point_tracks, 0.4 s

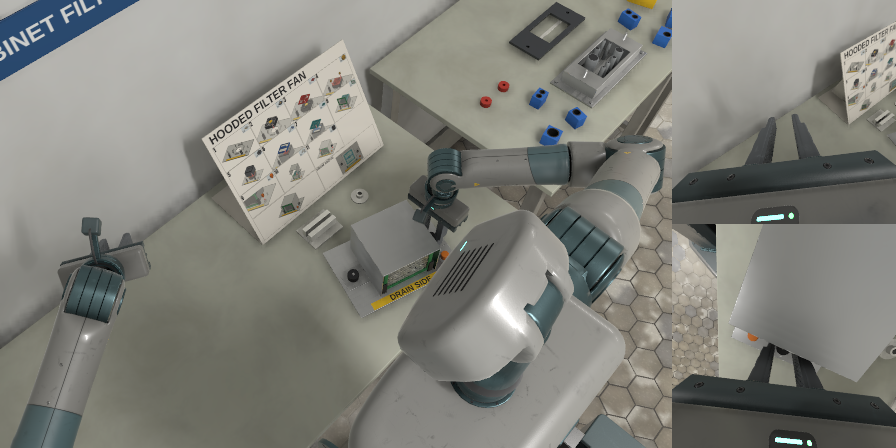R 220 29 1448, 1 52 85, -72 -59 37, 30. L -396 36 1120, -22 -25 94, 95 -26 15, 30. Camera 1273, -1 -53 -85
0: (436.0, 207.5, 1.346)
1: (438.0, 242.1, 1.439)
2: (421.2, 229.2, 1.458)
10: (106.3, 263.4, 1.007)
11: (129.0, 239.3, 1.124)
12: (101.0, 246.6, 1.117)

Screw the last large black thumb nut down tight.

0: (436.8, 207.4, 1.346)
1: (440.8, 238.4, 1.444)
2: (419.6, 232.8, 1.453)
10: (106.4, 263.4, 1.007)
11: (129.2, 239.2, 1.124)
12: (101.2, 246.5, 1.117)
